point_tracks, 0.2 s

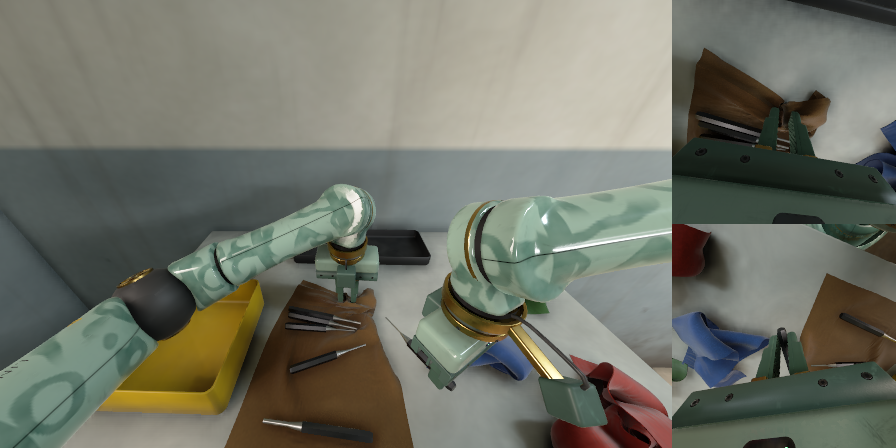R 142 195 296, 0 85 52, -87 26 -43, 12. L 24 149 471, 3 81 58, 100 3 -9, 16. Base. Head 0 32. Camera 1243, 0 -85 -52
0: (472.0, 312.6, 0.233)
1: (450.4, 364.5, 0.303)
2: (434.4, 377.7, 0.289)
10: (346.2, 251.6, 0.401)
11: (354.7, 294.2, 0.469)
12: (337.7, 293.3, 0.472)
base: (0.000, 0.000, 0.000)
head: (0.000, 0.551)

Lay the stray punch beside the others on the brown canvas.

0: (472.2, 312.5, 0.233)
1: (448.1, 366.3, 0.301)
2: (436.9, 375.6, 0.291)
10: (345.0, 251.2, 0.399)
11: (355.4, 293.3, 0.468)
12: (337.0, 292.4, 0.472)
head: (-0.002, 0.551)
